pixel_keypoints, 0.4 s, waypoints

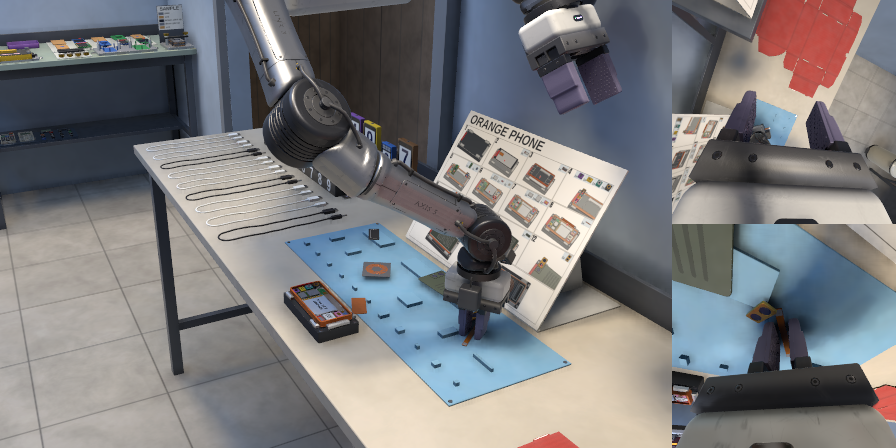R 229 171 1176, 0 91 41, 88 19 -43, 15. L 304 -157 854, 37 93 -5, -76 27 -59, 63. Base. Camera 645, 0 -91 -41

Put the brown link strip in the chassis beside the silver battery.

R641556500627648498643654501 B500500500
